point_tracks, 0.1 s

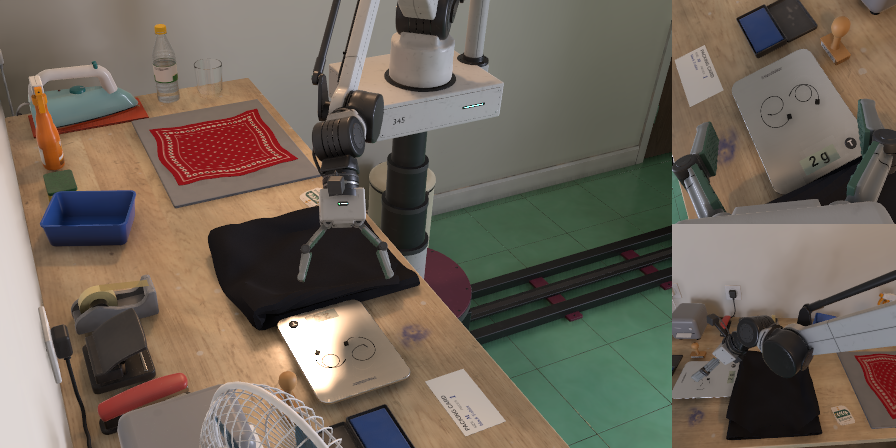R 16 96 1298, 5 98 -18, -100 3 -7, 126. Camera 1825, 1 -83 -56
0: (341.2, 210.3, 1.320)
1: (387.2, 277.7, 1.303)
2: (301.6, 281.1, 1.293)

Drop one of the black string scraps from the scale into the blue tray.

0: (340.1, 216.8, 1.317)
1: (375.7, 284.3, 1.301)
2: (313.6, 287.9, 1.291)
